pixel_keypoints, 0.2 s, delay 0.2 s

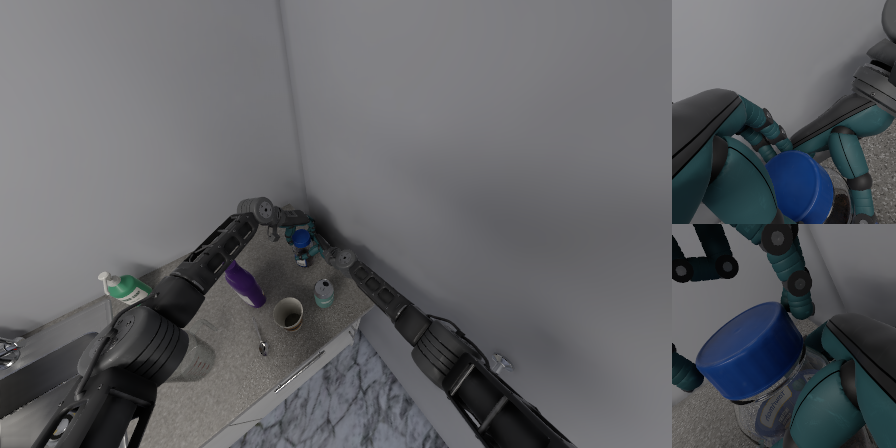R -137 92 848, -89 27 36, 2 -78 63, 69, tips 15 5 125, 21 94 127, 5 85 126, -13 90 122. L -123 44 786, 0 62 79, -78 49 -38, 65, tips 15 -7 125, 25 -87 126, 6 -87 125, -10 -43 56. Base. Camera 808, 0 -62 -78

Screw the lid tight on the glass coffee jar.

R491524500462549506464524495t498542495i499481502m500485497r500500500 L459484498457532484470503511t501505500i499497500m500497500r500503508 B500500500
